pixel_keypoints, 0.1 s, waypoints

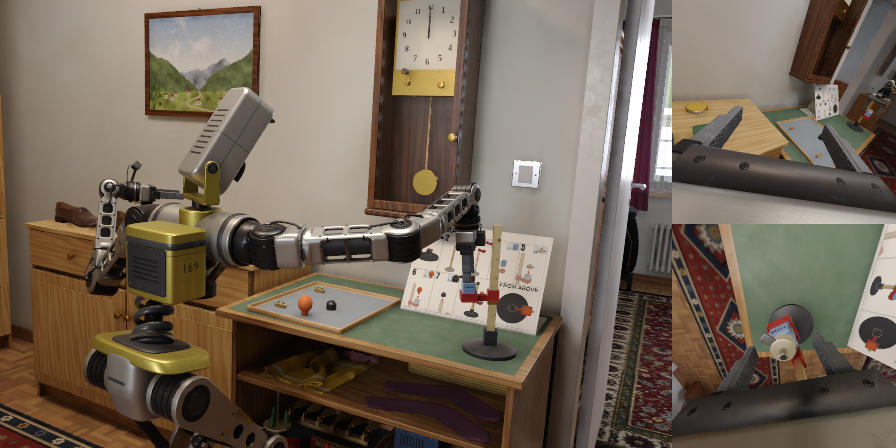R 344 130 1551, 7 99 15, 30 -17 94, 76. L -514 -95 1942, 93 5 37, 36 13 -92, 110. Base. Camera 570, 4 -99 -16

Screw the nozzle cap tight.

R629505500644578500617567500 L304451500 B500500500
